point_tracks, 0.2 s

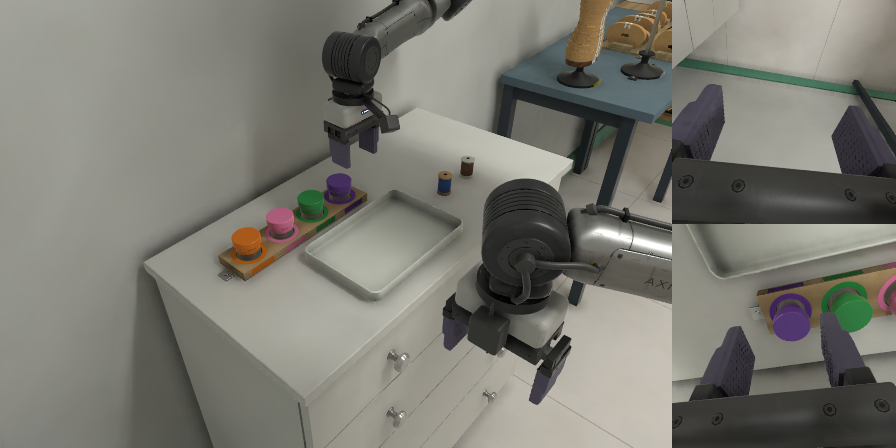R 34 -130 965, 5 79 61, -72 45 -53, 58. L 175 144 582, 5 79 61, 72 39 -57, 94. Base. Camera 618, -5 -79 -61
0: (351.8, 87.2, 0.892)
1: (368.7, 142.3, 0.986)
2: (338.3, 158.9, 0.945)
10: (514.0, 274.8, 0.509)
11: (546.9, 386.3, 0.549)
12: (452.7, 329.6, 0.615)
base: (0.000, 0.000, 0.000)

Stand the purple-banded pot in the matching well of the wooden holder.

done
